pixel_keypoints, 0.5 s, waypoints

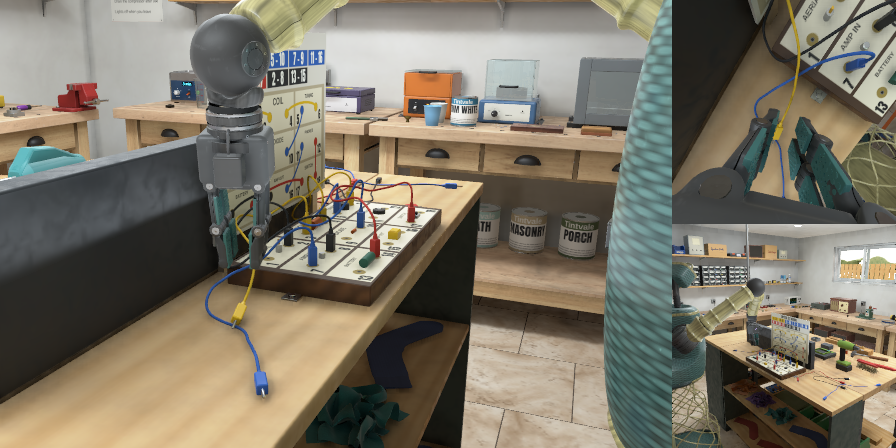R -115 28 798, 0 92 39, 100 3 -8, 24. Base. Camera 1219, 2 -96 -27

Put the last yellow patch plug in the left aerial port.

R400457514389590515423593511 B500500500
